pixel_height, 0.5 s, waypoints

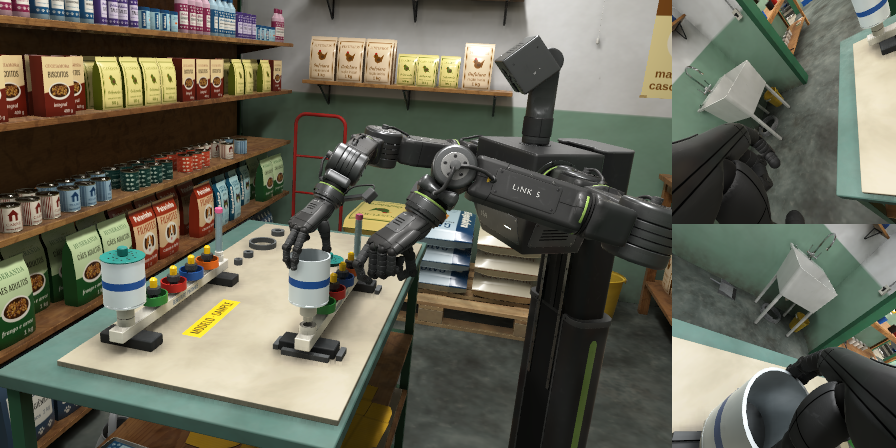R -32 382 1072, 0 100 0, -75 0 -67, 74, tips 12 -4 105, 20 83 105, 5 82 106, -8 36 47, -18 35 43. L 92 334 843, 0 100 1, 91 -1 41, 28, tips 13 -11 90, 13 -68 92, 5 -37 62, -9 -34 55, -18 -33 50. Base. Camera 598, 1 28 96, 100 -5 0

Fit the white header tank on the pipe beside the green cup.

R309262207500500500485t501523502i499486502m500488500r500500500l501499501 L384283264500500500501t499500500i500500500m500500500r500500500l500500499 B500500500
